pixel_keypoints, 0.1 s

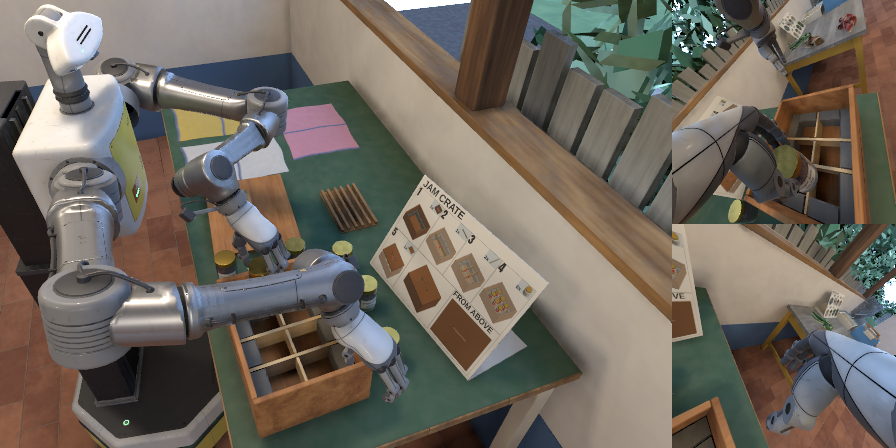R 65 266 897, -3 73 68, 81 42 -41, 77, tips 11 5 134, 25 97 135, 6 97 135, -11 98 131. L -165 95 1066, -3 73 69, -87 -36 34, 50, tips 13 -17 134, 25 -81 135, 6 -85 135, -11 -78 131. Base. Camera 1046, 2 -73 -68

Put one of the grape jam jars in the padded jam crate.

R541659501514696499557737502t500501500i500499500m500499500r500499500 L418524520413574516433589521t500470493i498517496m500510498r500503499 B500500500
